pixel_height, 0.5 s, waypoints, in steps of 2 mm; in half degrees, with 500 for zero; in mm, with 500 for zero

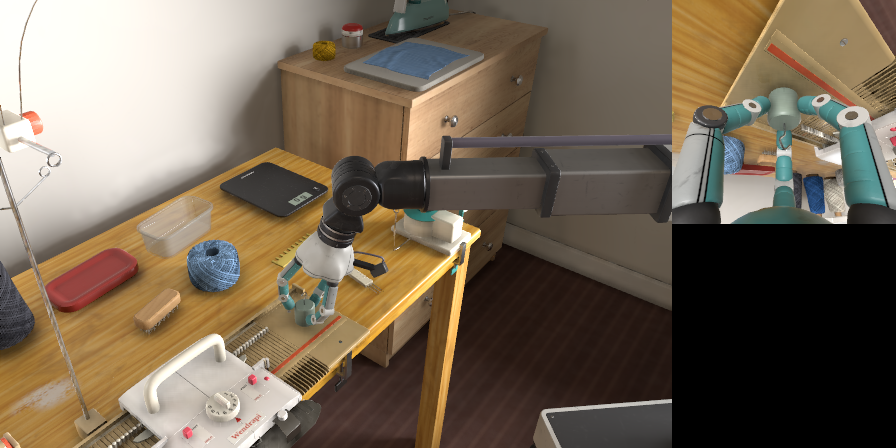R -49 682 770, -32 95 -2, -51 -18 -84, 34, tips 0 -24 147, 21 12 147, -23 13 147. Camera 1504, 0 56 83, 100 0 0

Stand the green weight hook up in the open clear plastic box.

R305305411500500500481t500520492i479487488m524485488
